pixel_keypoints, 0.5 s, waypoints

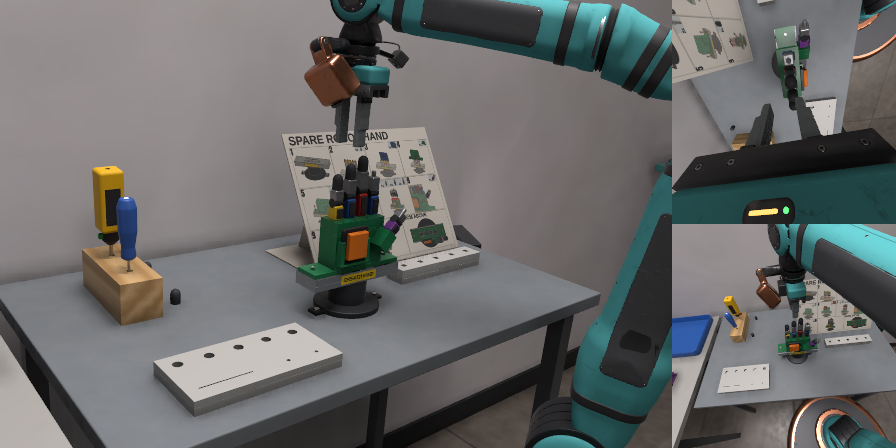R 24 -146 1090, -8 95 30, 69 27 -67, 32. Camera 474, 7 -96 -29

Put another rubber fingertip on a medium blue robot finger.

R429348491410447490439455515
